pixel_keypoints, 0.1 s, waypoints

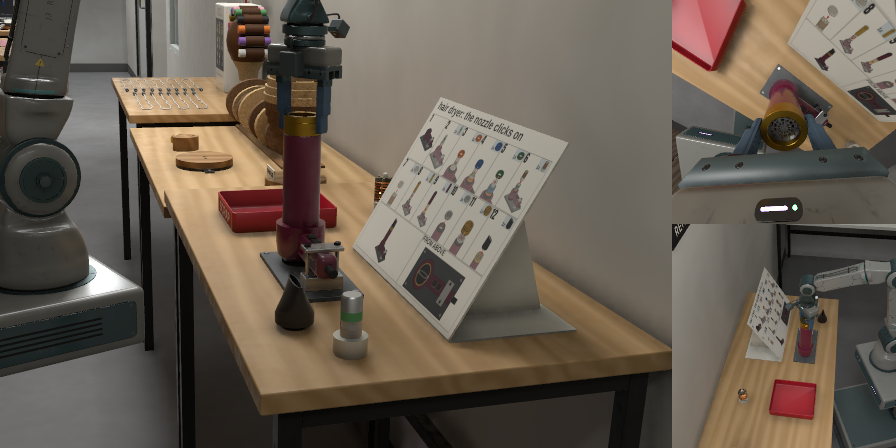R -52 -158 1415, -3 96 27, 84 17 -51, 59. Base. Camera 471, 3 -96 -27

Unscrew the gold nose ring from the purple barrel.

R469233500445348488488351511 B500500500
